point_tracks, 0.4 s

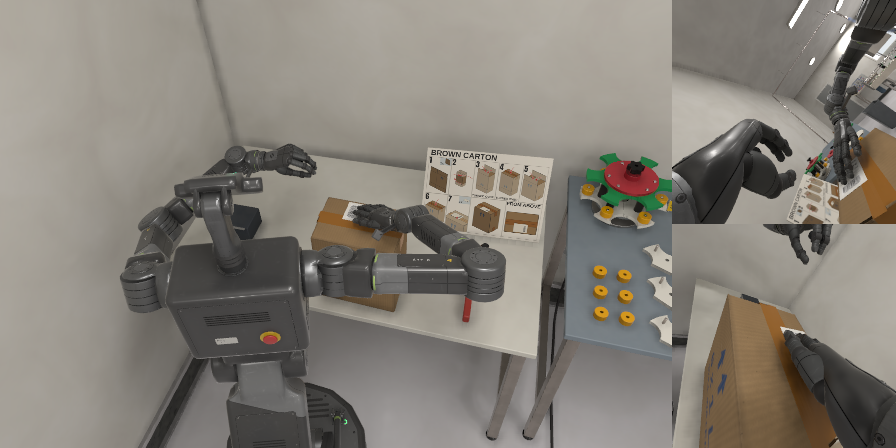R 119 40 1636, -8 61 79, -55 -69 47, 30, tips 55 104 74, 27 143 97, 2 154 101, -18 146 97, -40 122 85. L -78 -155 1610, 88 32 34, -45 38 81, 19, tips 15 -30 124, 23 -63 125, 6 -63 126, -10 -41 66, -21 -39 59. Base. Camera 2228, -7 -68 -73
0: (380.2, 211.3, 1.542)
1: (379.0, 241.9, 1.625)
2: (369.5, 230.5, 1.648)
3: (0.055, 0.104, 0.074)
4: (0.027, 0.143, 0.097)
5: (0.002, 0.154, 0.101)
6: (-0.018, 0.146, 0.097)
7: (-0.040, 0.122, 0.085)
10: (271.6, 156.4, 1.570)
11: (306.2, 174.0, 1.626)
12: (311.5, 168.1, 1.594)
13: (0.015, -0.030, 0.124)
14: (0.023, -0.063, 0.125)
15: (0.006, -0.063, 0.126)
16: (-0.010, -0.041, 0.066)
17: (-0.021, -0.039, 0.059)
base: (0.000, 0.000, 0.000)

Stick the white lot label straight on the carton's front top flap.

0: (374.2, 213.5, 1.543)
1: (373.7, 244.4, 1.624)
2: (364.5, 233.8, 1.647)
3: (0.056, 0.104, 0.074)
5: (0.006, 0.149, 0.108)
6: (-0.017, 0.143, 0.100)
7: (-0.040, 0.123, 0.086)
10: (267.4, 150.3, 1.559)
11: (302.3, 168.2, 1.615)
12: (307.6, 162.2, 1.584)
13: (0.014, -0.030, 0.124)
14: (0.023, -0.064, 0.125)
